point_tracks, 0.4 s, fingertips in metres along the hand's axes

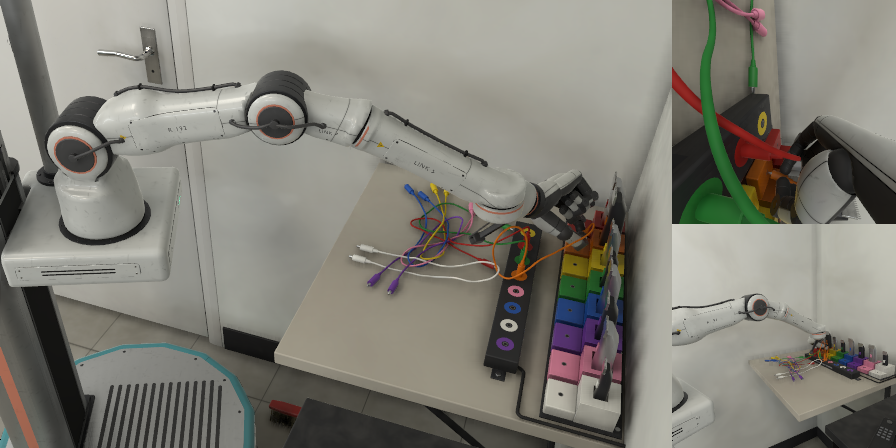R 505 23 1421, 77 58 26, 24 -64 73, 0, tips 24 52 155, 27 79 157, 9 64 89, -15 61 79, -31 60 72. Base. Camera 919, 2 -79 -61
0: (544.4, 199.3, 1.390)
1: (586.0, 237.6, 1.414)
2: (585.8, 231.0, 1.428)
3 thumb: (0.024, 0.052, 0.155)
4 index: (0.027, 0.079, 0.157)
5 middle: (0.009, 0.064, 0.089)
6 ring: (-0.015, 0.061, 0.079)
7 little: (-0.031, 0.060, 0.072)
base: (0.000, 0.000, 0.000)

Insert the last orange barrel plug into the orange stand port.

0: (540.5, 200.5, 1.394)
1: (582.0, 238.8, 1.417)
2: (581.8, 232.1, 1.432)
3 thumb: (0.026, 0.063, 0.149)
4 index: (0.028, 0.067, 0.151)
5 middle: (0.009, 0.063, 0.089)
6 ring: (-0.015, 0.061, 0.078)
